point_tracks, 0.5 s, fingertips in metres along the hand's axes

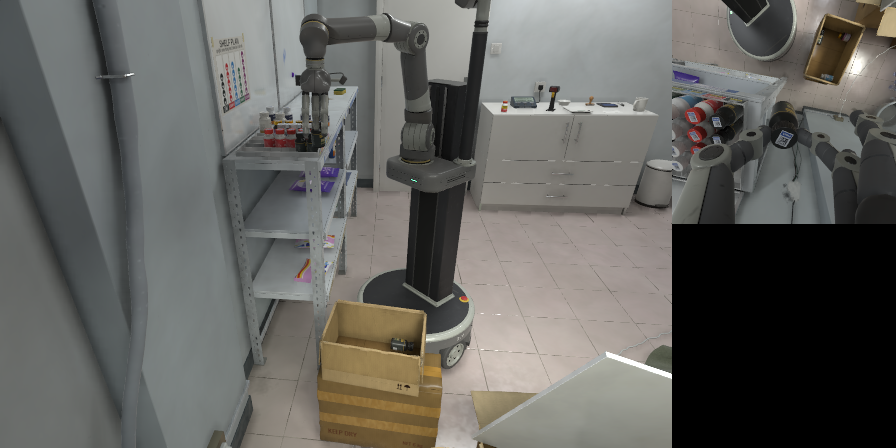R -67 -351 1394, 0 85 53, 0 53 -85, 29, tips 0 -27 176, 30 95 176, 0 25 178, -30 95 176. Base. Camera 1577, -3 -89 -46
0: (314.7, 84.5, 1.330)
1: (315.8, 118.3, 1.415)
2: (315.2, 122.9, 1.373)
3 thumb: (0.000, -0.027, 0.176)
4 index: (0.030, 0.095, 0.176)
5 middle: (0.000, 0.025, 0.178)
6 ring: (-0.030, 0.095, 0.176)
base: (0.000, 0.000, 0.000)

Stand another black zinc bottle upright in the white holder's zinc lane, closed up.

0: (288.1, 67.9, 1.404)
1: (288.4, 101.2, 1.484)
2: (291.9, 103.9, 1.458)
3 thumb: (0.000, -0.020, 0.174)
5 middle: (0.000, 0.014, 0.175)
